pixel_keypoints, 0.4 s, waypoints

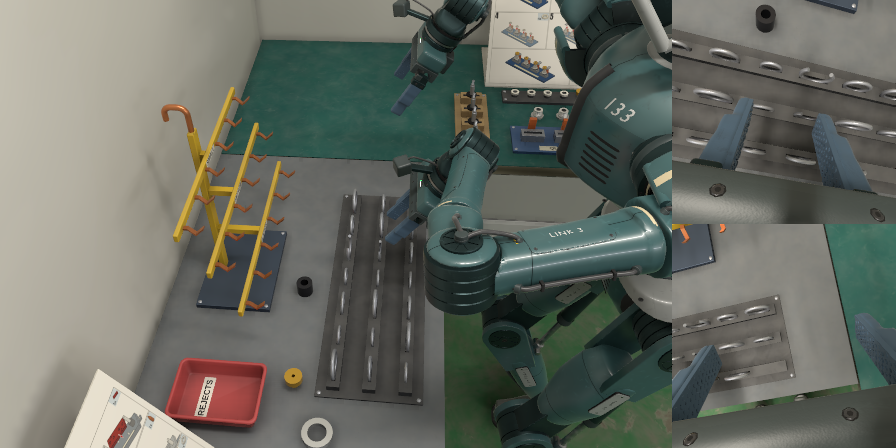R 122 -255 1224, -47 58 67, 11 -71 69, 110. L 103 1 1136, -54 54 65, 10 -72 69, 50. Base. Camera 969, -4 -70 -72

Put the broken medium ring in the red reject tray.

R598226500561329500564270500 L592454574558491571556531574 B500500500
